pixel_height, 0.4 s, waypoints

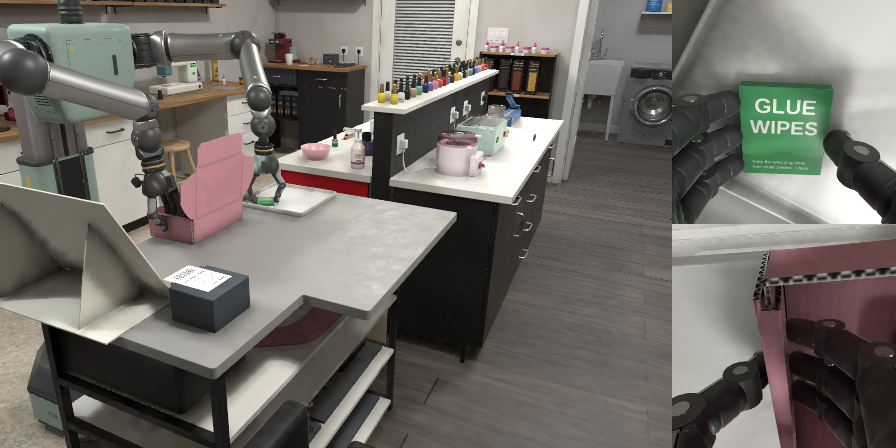R -447 542 1394, 15 99 -7, 44 0 90, 4, tips 0 -13 145, 23 9 146, 0 9 146, -23 9 146. L -220 566 1693, 0 100 -1, 100 0 9, 51, tips 0 35 145, 23 -35 146, 0 -34 146, -23 -33 147. Base. Camera 588, 0 36 93, 100 -1 0

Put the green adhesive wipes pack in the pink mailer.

R167223046500500500496t500521489i500490496m500487494r500491497 L265193035500500499485t500495500i500503500m500503500r500504500 B500500500
